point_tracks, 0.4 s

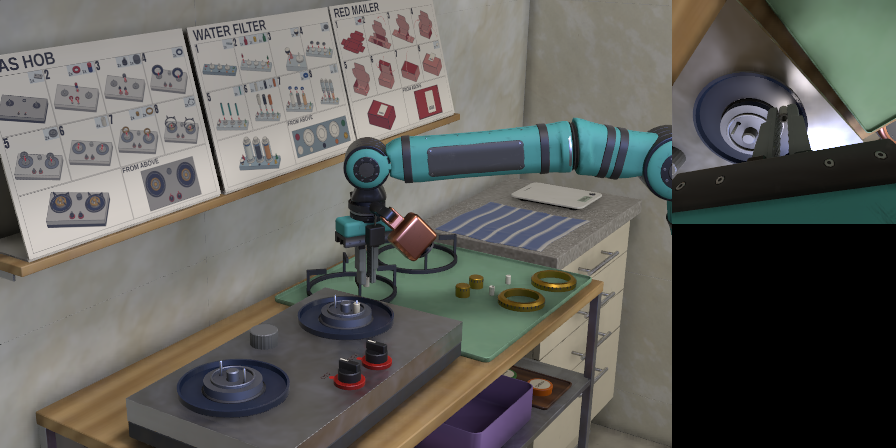R 58 100 1879, 0 95 32, 91 -14 40, 10. Camera 831, 0 -95 -31
0: (365.8, 215.9, 1.840)
1: (358.3, 276.9, 1.873)
2: (372.4, 274.4, 1.885)

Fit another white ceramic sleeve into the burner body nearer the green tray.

0: (335.3, 218.8, 1.793)
1: (331.4, 281.6, 1.824)
2: (339.0, 278.7, 1.837)
